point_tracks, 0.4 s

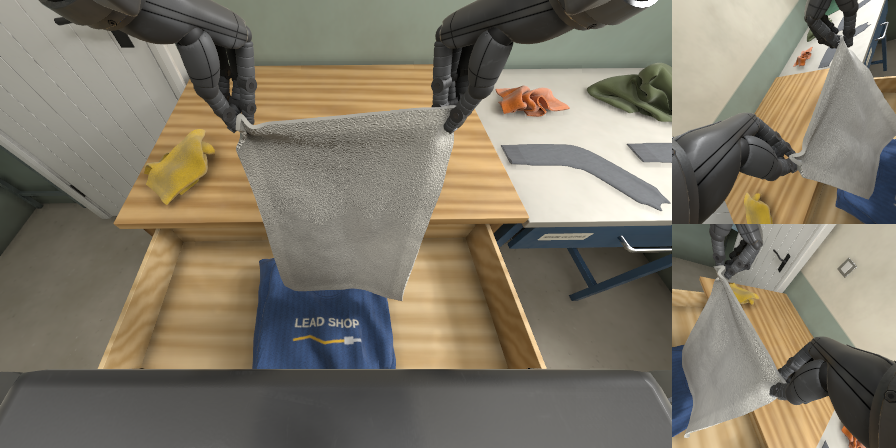R 111 -109 259, 1 56 83, -50 -71 49, 0, tips 14 31 105, 19 43 106, 2 39 106, -11 38 102, -24 39 92. L -98 -109 260, -2 56 83, -50 71 -50, 0, tips 13 -32 105, 19 -45 106, 4 -39 104, -11 -39 103, -23 -40 92. Base. Head 0 57. Camera 637, 0 -54 -84
0: (511.8, -62.2, 0.160)
1: (453.2, 119.5, 0.254)
2: (439.0, 109.4, 0.264)
3: (0.014, 0.031, 0.105)
4: (0.019, 0.043, 0.106)
5: (0.002, 0.039, 0.106)
6: (-0.011, 0.038, 0.102)
7: (-0.024, 0.039, 0.092)
10: (179.4, -61.7, 0.160)
11: (229.7, 119.7, 0.255)
12: (243.4, 109.6, 0.264)
13: (0.013, -0.032, 0.105)
14: (0.019, -0.045, 0.106)
15: (0.004, -0.039, 0.104)
16: (-0.011, -0.039, 0.103)
17: (-0.023, -0.040, 0.092)
base: (0.000, 0.000, 0.000)
head: (0.000, 1.001)

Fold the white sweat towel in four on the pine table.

0: (512.3, -62.6, 0.160)
1: (453.4, 119.4, 0.254)
2: (439.2, 109.2, 0.264)
3: (0.014, 0.046, 0.100)
4: (0.017, 0.034, 0.102)
5: (0.003, 0.035, 0.104)
6: (-0.011, 0.039, 0.102)
7: (-0.023, 0.040, 0.092)
10: (178.1, -60.6, 0.160)
11: (228.8, 120.3, 0.255)
12: (242.6, 110.2, 0.265)
13: (0.014, -0.045, 0.100)
14: (0.017, -0.036, 0.103)
15: (0.004, -0.039, 0.103)
